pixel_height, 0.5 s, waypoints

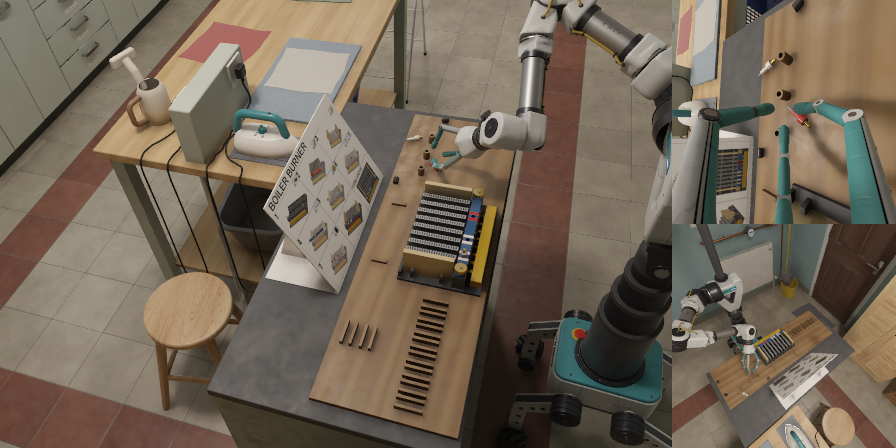R 198 1131 1257, -42 71 57, 42 70 -57, 30, tips 0 -22 200, 19 11 200, -18 11 200. Base. Camera 1202, -6 74 67, 100 7 0

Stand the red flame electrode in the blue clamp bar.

R436165029501500500501t500499500i499500500m500500500 B500500500
